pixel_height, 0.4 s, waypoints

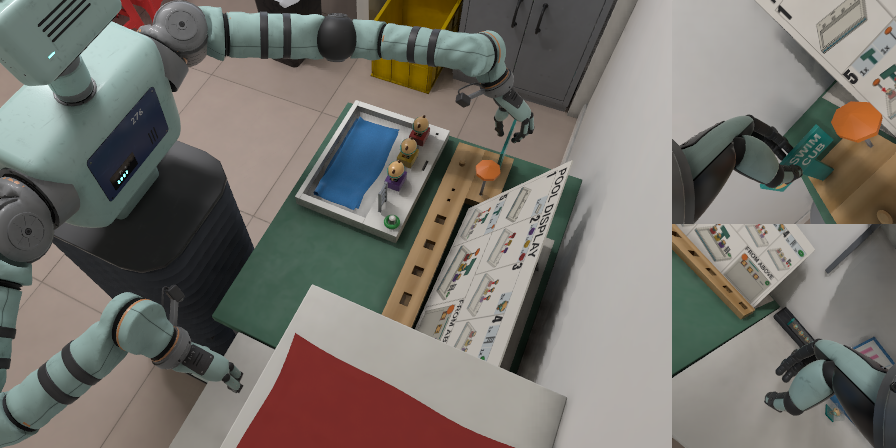R -248 905 243, 0 100 0, 90 0 -44, 24, tips 12 21 104, 18 58 105, 4 58 105. L 307 922 749, 0 100 0, -89 0 46, 18, tips 13 -24 105, 18 -54 105, 3 -55 105. Base. Camera 1056, -6 86 51, 100 6 0

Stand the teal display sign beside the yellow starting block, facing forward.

R223375151500500500501t501499500i500500500m500500501 L507136125500500500501t500501500 B500500500
